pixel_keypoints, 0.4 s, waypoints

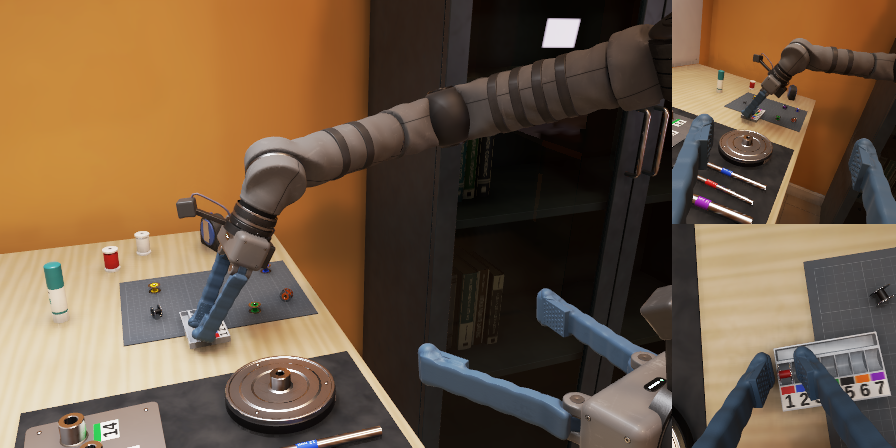R -193 149 910, -43 89 16, -36 -33 87, 20. L 133 94 525, -55 -23 80, 83 -26 49, 124. Camera 493, 0 -93 -36

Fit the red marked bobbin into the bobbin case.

R401517486370639479363611498
